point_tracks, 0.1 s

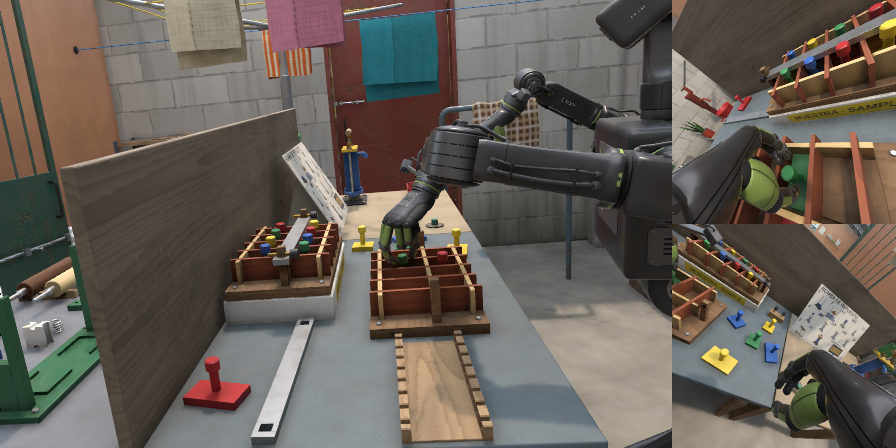R 407 -165 1450, 9 97 23, -96 3 27, 15, tips 15 32 124, 24 62 126, 6 62 126, -10 40 66, -22 39 60. L 140 66 1153, 8 96 26, 86 -20 47, 35, tips 15 -22 125, 24 -71 126, 6 -72 126, -10 -40 64, -22 -39 59. Base. Camera 436, -9 -97 -24
0: (486.7, 115.2, 1.422)
1: (494.8, 160.5, 1.446)
2: (481.1, 161.3, 1.455)
3: (0.015, 0.032, 0.124)
4: (0.024, 0.062, 0.126)
5: (0.006, 0.062, 0.126)
6: (-0.010, 0.040, 0.066)
7: (-0.022, 0.039, 0.060)
10: (398.4, 198.9, 1.121)
11: (411.3, 251.3, 1.166)
12: (390.5, 257.1, 1.140)
13: (0.015, -0.022, 0.125)
14: (0.024, -0.071, 0.126)
15: (0.006, -0.072, 0.126)
16: (-0.010, -0.040, 0.064)
17: (-0.022, -0.039, 0.059)
base: (0.000, 0.000, 0.000)

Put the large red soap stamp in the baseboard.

0: (486.6, 115.2, 1.422)
1: (494.8, 160.5, 1.445)
2: (481.0, 161.3, 1.455)
6: (-0.010, 0.041, 0.066)
7: (-0.021, 0.039, 0.060)
10: (398.0, 197.5, 1.120)
11: (411.0, 250.1, 1.164)
12: (390.1, 255.8, 1.138)
13: (0.015, -0.021, 0.125)
14: (0.024, -0.072, 0.126)
16: (-0.010, -0.040, 0.066)
